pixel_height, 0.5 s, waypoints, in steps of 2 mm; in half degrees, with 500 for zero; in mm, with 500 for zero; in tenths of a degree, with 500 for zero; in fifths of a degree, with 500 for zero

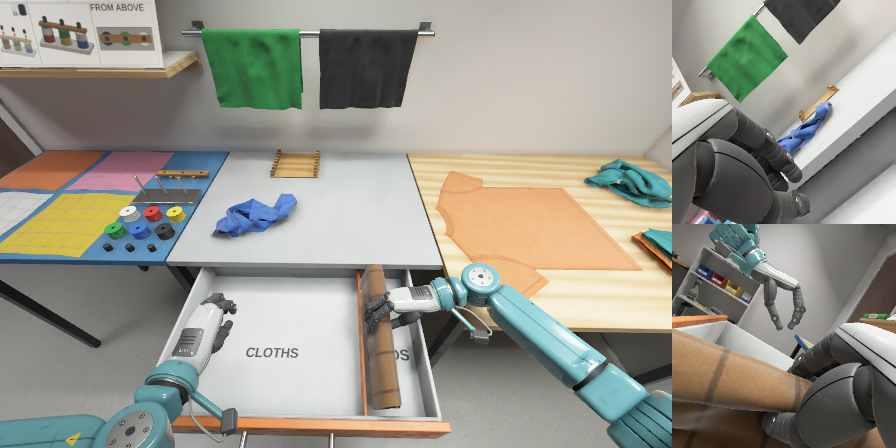R 86 541 234, -57 80 -20, -82 -56 10, 3, tips 15 41 123, 21 59 125, 4 57 123. L -208 484 227, 0 82 58, -1 58 -82, 10, tips 15 -35 125, 21 -59 125, 4 -60 125. Base. Head 0 45. Camera 1291, 0 71 71, 100 0 0

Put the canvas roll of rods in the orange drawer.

R376326375500500500497t502508498i500493498m500500500 L227317404500500500501t500500500i501500500m500500500 B500500500 E500500
